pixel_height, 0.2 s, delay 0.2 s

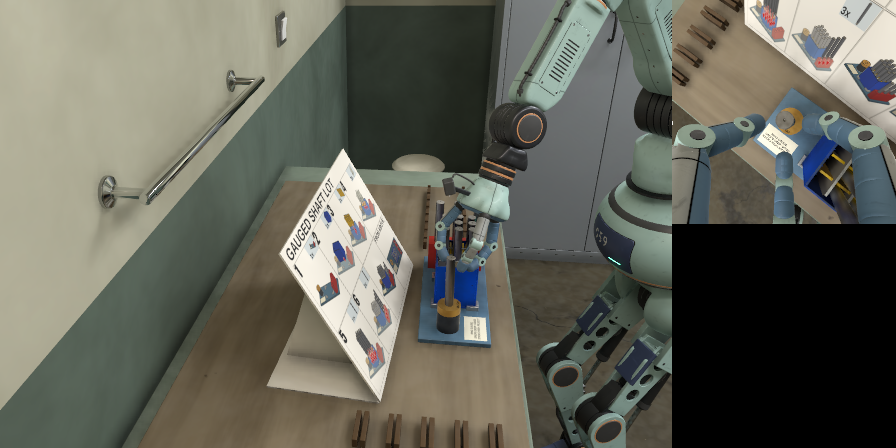R 202 589 948, -38 87 -31, 0 34 94, 40, tips 0 -28 146, 24 14 146, -24 14 147. Base. Camera 750, -1 47 88, 100 3 0

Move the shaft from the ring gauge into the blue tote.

R453252179528483465499t500499500i500500500m500500500 B500500500
